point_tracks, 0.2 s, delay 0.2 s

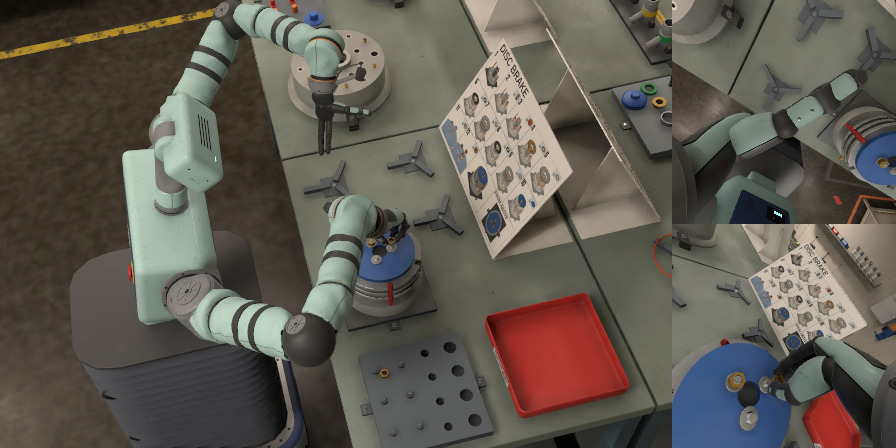R 113 31 1826, 7 60 80, 79 -52 32, 10, tips 13 28 104, 18 50 105, 4 52 105. L -18 -177 1915, 3 98 -21, 12 -21 -97, 71, tips 101 -4 42, 19 -89 104, 4 -85 108. Base. Camera 2545, -7 -59 -80
0: (387.5, 202.3, 1.731)
1: (383.4, 241.6, 1.821)
2: (394.4, 234.0, 1.831)
3: (0.013, 0.028, 0.104)
4: (0.018, 0.050, 0.105)
5: (0.004, 0.052, 0.105)
10: (325.2, 90.4, 1.939)
11: (329.1, 135.9, 1.870)
12: (324.4, 148.3, 1.959)
13: (0.101, -0.004, 0.042)
14: (0.019, -0.089, 0.104)
15: (0.004, -0.085, 0.108)
base: (0.000, 0.000, 0.000)

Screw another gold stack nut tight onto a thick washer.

0: (387.6, 202.5, 1.737)
1: (385.4, 239.8, 1.831)
2: (392.6, 234.6, 1.837)
3: (0.014, 0.039, 0.101)
4: (0.017, 0.043, 0.103)
5: (0.004, 0.047, 0.103)
10: (325.2, 90.4, 1.939)
11: (329.0, 135.9, 1.870)
12: (324.3, 148.3, 1.959)
14: (0.019, -0.090, 0.104)
15: (0.004, -0.086, 0.107)
